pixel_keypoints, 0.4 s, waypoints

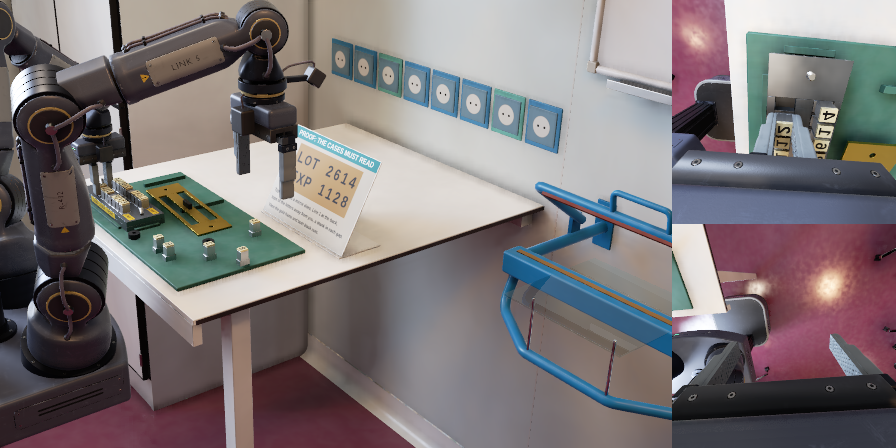R -107 -69 1327, -2 91 41, 60 34 -73, 110. L -537 -83 2046, -1 91 41, 80 -23 55, 17. Base. Camera 818, 1 -91 -41

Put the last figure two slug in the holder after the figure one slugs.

R426314500 L262373500277444502258451499 B500500500
